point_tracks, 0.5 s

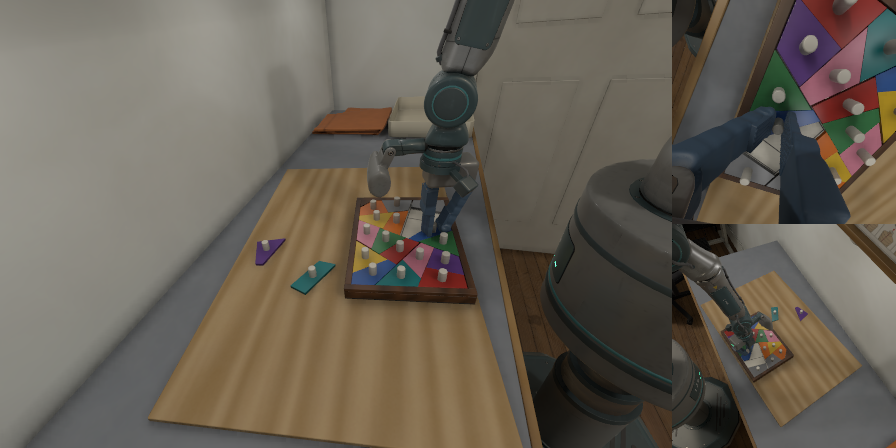R 189 6 614, 6 80 60, -100 7 0, 12. Base. Camera 428, -8 -80 -59
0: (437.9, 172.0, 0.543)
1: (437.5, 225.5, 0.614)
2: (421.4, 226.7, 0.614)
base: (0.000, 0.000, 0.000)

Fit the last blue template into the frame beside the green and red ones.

0: (438.6, 171.9, 0.542)
1: (441.5, 225.4, 0.613)
2: (417.8, 227.0, 0.613)
